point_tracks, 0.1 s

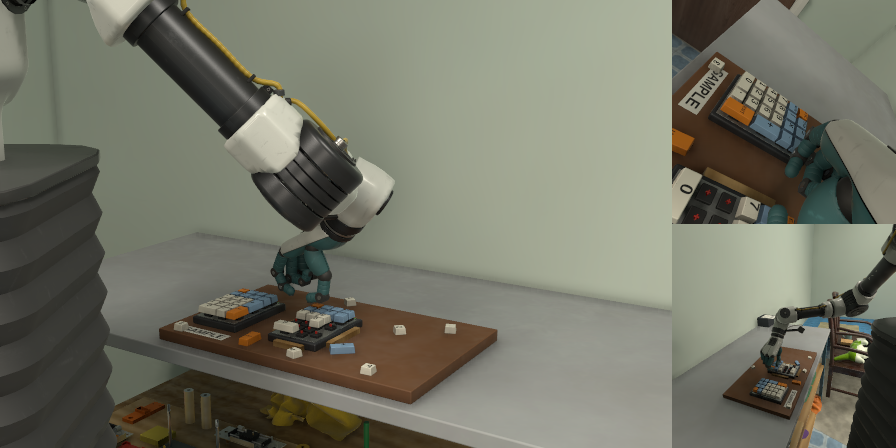R -55 120 1381, -4 97 26, -77 -19 61, 15, tips 17 25 108, 18 68 108, 6 43 74, -10 40 66, -21 39 59. Base. Camera 485, -1 -97 -22
0: (302.2, 226.0, 1.350)
1: (308.4, 302.1, 1.370)
2: (291.9, 296.7, 1.391)
3: (0.017, 0.025, 0.108)
4: (0.018, 0.068, 0.108)
5: (0.006, 0.043, 0.074)
6: (-0.010, 0.040, 0.066)
7: (-0.021, 0.039, 0.059)
base: (0.000, 0.000, 0.000)

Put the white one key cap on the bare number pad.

0: (323.8, 220.3, 1.389)
1: (329.2, 294.8, 1.406)
2: (316.9, 289.1, 1.433)
3: (0.017, 0.026, 0.107)
4: (0.017, 0.068, 0.107)
